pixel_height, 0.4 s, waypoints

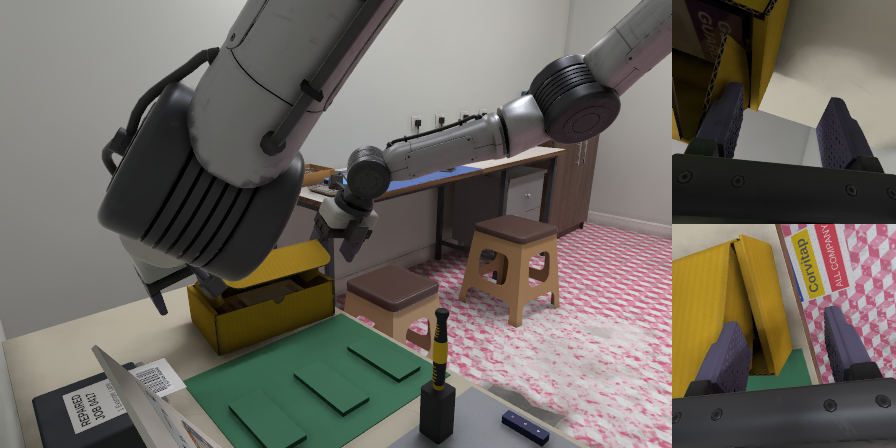R -16 303 796, -39 90 22, 82 23 52, 62. L -245 302 638, -6 90 43, -79 22 -57, 63. Base. Camera 403, -1 30 95, 100 2 0

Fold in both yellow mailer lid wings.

R331260085500499500502 L186300085500500500501 B500500500
